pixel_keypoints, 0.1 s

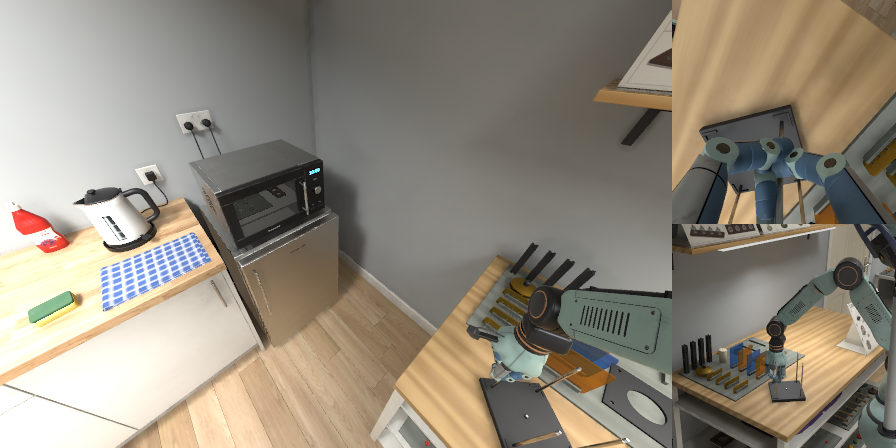R 380 342 533, 0 77 64, 77 -40 49, 7, tips 0 0 138, -16 2 133, -8 -15 137. Base. Head 49 40. Camera 716, 0 -77 -64

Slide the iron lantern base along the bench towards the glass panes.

R671669526642713512652691533t500513490i490483485m531502481 B500500500 E499500
